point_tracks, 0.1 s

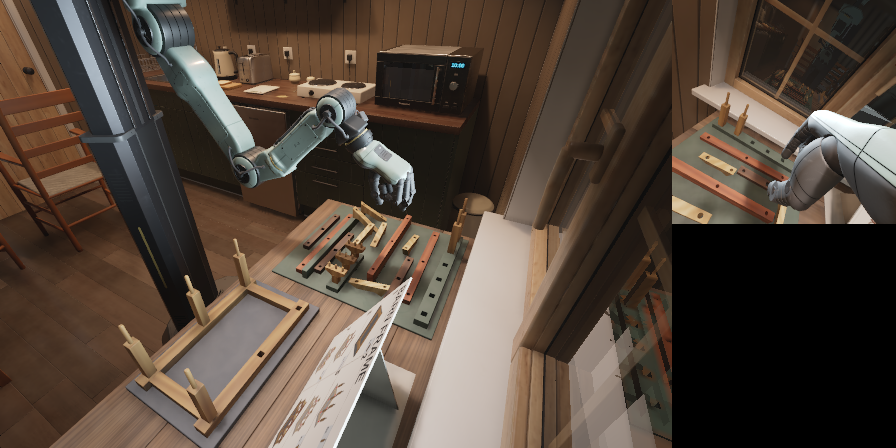R 137 -55 793, 9 76 64, 86 26 -44, 25, tips 19 26 149, 19 87 150, 8 52 89, -13 48 80. Base. Camera 594, -2 -82 -57
0: (390.8, 158.0, 0.716)
1: (381.5, 198.8, 0.803)
2: (398.4, 203.0, 0.783)
3: (0.019, 0.026, 0.149)
4: (0.019, 0.087, 0.150)
5: (0.008, 0.052, 0.089)
6: (-0.013, 0.048, 0.080)
base: (0.000, 0.000, 0.000)

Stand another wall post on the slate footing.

0: (412.0, 156.4, 0.723)
1: (401.5, 196.6, 0.811)
2: (418.6, 200.5, 0.791)
5: (0.008, 0.052, 0.090)
